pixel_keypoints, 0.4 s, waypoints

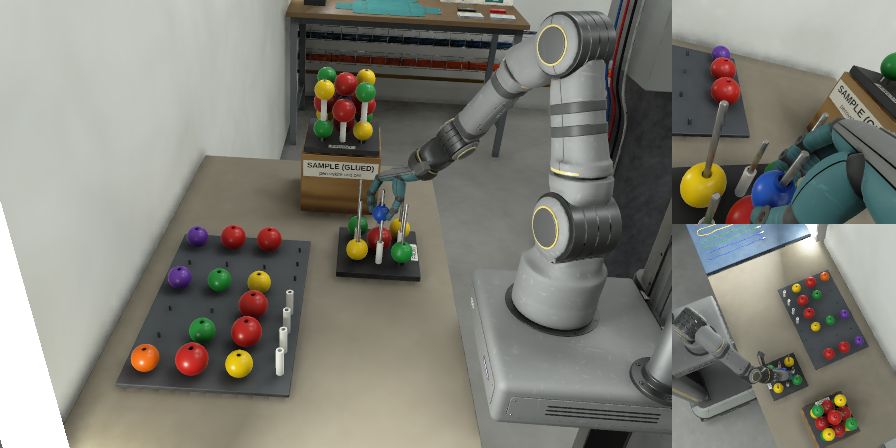R 92 -26 1255, -27 92 27, -73 -38 56, 29, tips 13 18 104, 18 58 105, 3 60 104. Base. Camera 747, 4 -85 -53

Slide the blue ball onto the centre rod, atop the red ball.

R560407507550494510537485503t502516496i499491498m500496499 B500500500
